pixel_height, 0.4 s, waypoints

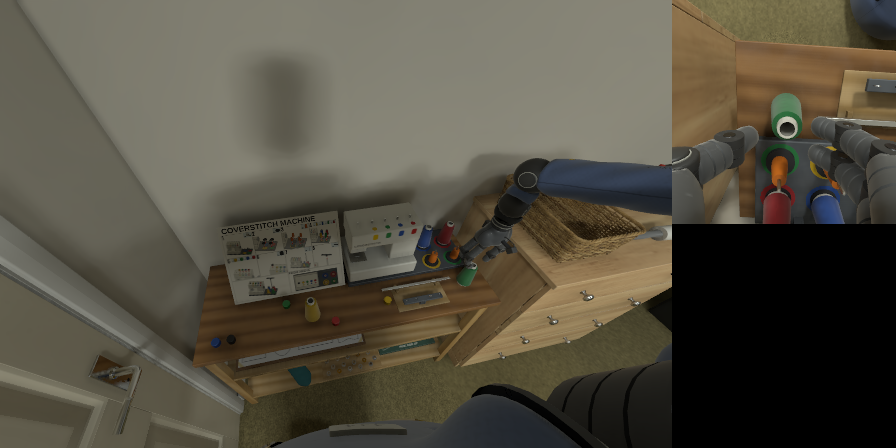R 506 741 549, 0 100 1, -98 0 -19, 52, tips 0 -38 176, 15 37 178, -15 37 178. Base. Camera 883, 0 71 70, 100 1 0

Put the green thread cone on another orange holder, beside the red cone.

R471268089500500500499i500500500m500500500 B500500500
